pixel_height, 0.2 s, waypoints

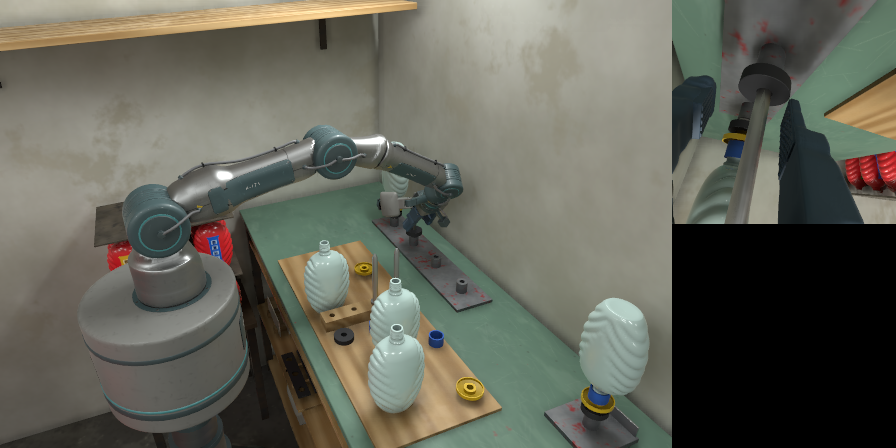R 188 779 1370, -34 80 49, -86 -6 -51, 62. Base. Camera 867, -2 49 87, 100 5 0

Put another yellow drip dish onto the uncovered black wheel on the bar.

R411219115500500500500 B500500500
